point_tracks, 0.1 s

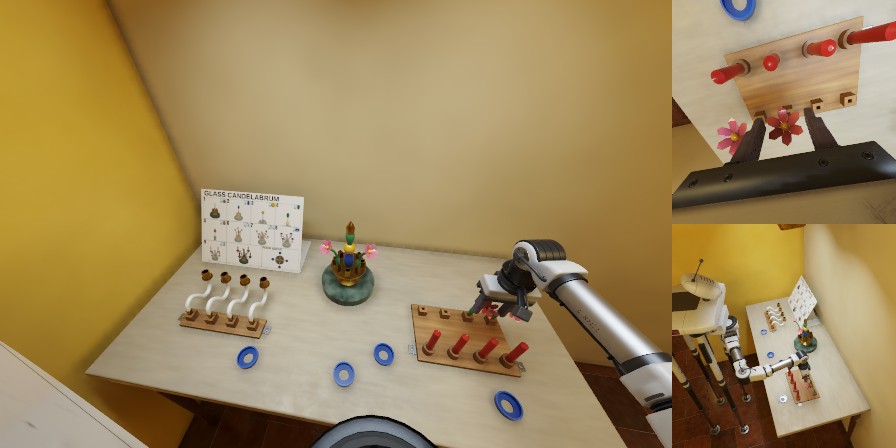R 415 233 606, 1 75 66, -99 -10 12, 54. Base. Camera 1483, 0 -79 -62
0: (511.0, 283.5, 0.527)
1: (503.4, 311.0, 0.601)
2: (473.9, 307.1, 0.610)
base: (0.000, 0.000, 0.000)

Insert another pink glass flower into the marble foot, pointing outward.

0: (510.7, 284.1, 0.528)
1: (503.1, 311.5, 0.602)
2: (473.7, 307.5, 0.611)
